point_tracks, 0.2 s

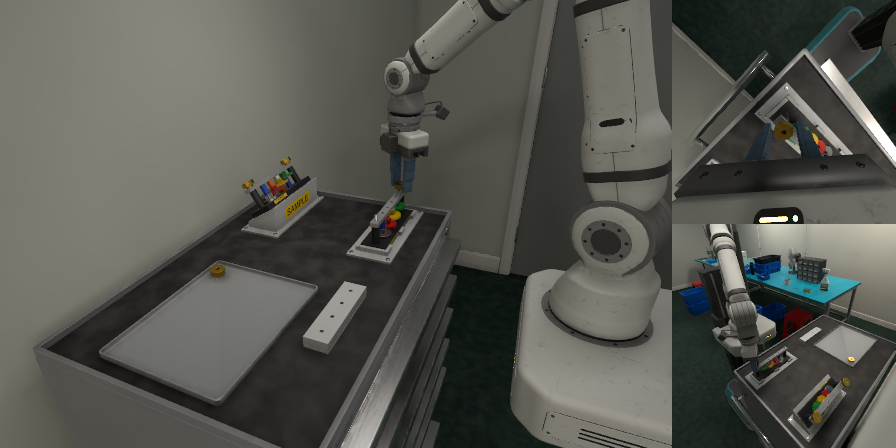R 141 -89 983, 2 89 46, 45 40 -80, 34. Base. Camera 457, -2 -89 -46
0: (403.1, 127.4, 0.928)
1: (393.5, 178.0, 1.004)
2: (407.6, 186.3, 0.961)
base: (0.000, 0.000, 0.000)

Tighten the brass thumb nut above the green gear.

0: (403.0, 127.5, 0.928)
1: (389.3, 179.7, 0.997)
2: (411.8, 184.7, 0.969)
